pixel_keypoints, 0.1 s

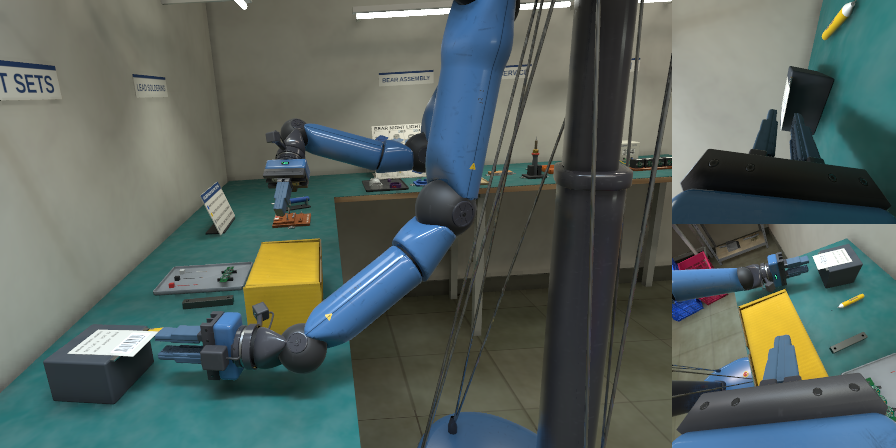R -123 -34 999, -10 83 -54, -98 0 19, 0. L -272 193 737, -99 1 16, 5 96 27, 22. Base. Camera 449, -6 -96 -28

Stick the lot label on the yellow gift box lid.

R452413500 L389679504321690503318660505
